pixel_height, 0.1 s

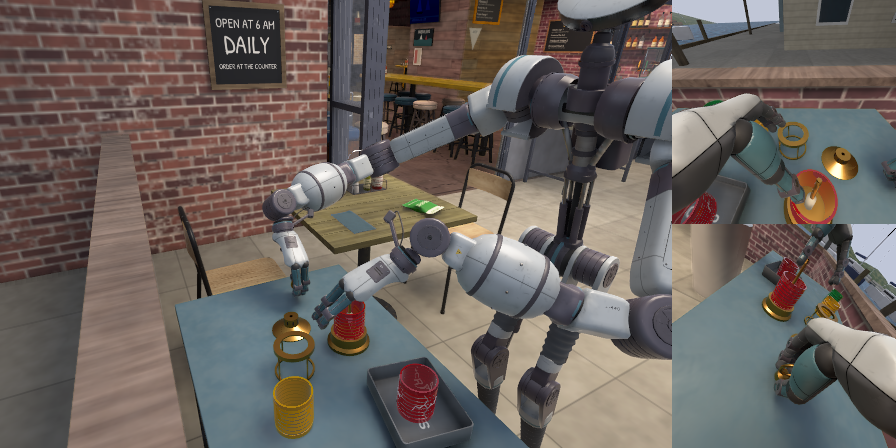R -105 652 1001, 0 100 -1, 34 -1 -94, 18, tips 21 38 153, 33 75 155, 9 77 154. L 24 534 741, -37 87 33, 71 4 71, 112, tips 21 8 154, 34 -124 155, 9 -124 155. Camera 694, 1 41 91, 100 -2 0

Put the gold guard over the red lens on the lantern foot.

R296285044500500500485t501512497i499493498m500494498 L326312149487505487501t500501500i500500500m500500500
